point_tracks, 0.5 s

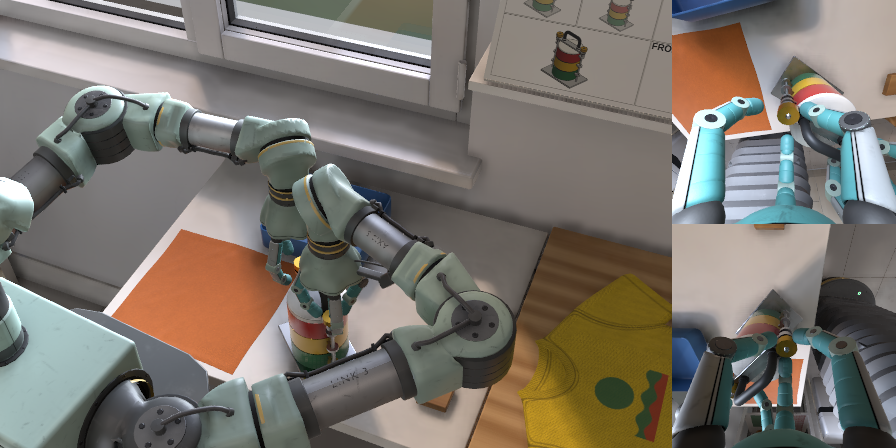R -3 136 1354, 4 71 70, -80 44 -40, 28, tips 0 -18 144, 19 9 146, -22 15 145. L -64 62 1430, 4 71 70, 100 3 -8, 49, tips 0 29 147, 32 -16 147, -30 -12 147. Base. Camera 1205, -4 -71 -70
0: (329.2, 258.8, 1.270)
1: (345.4, 305.9, 1.363)
2: (320.0, 321.0, 1.344)
3: (0.000, -0.018, 0.144)
4: (0.019, 0.009, 0.146)
5: (-0.022, 0.015, 0.145)
10: (289.8, 207.1, 1.346)
11: (316.6, 262.5, 1.427)
12: (273.6, 261.0, 1.433)
13: (0.000, 0.029, 0.147)
14: (0.032, -0.016, 0.147)
15: (-0.030, -0.012, 0.147)
base: (0.000, 0.000, 0.000)

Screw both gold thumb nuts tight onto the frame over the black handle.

0: (326.0, 259.0, 1.269)
1: (341.5, 303.0, 1.367)
2: (317.6, 324.7, 1.339)
3: (0.000, -0.025, 0.146)
4: (0.022, 0.012, 0.146)
5: (-0.021, 0.013, 0.146)
10: (295.3, 206.5, 1.347)
11: (320.1, 256.6, 1.437)
12: (281.3, 265.7, 1.426)
14: (0.027, -0.015, 0.146)
15: (-0.028, -0.014, 0.147)
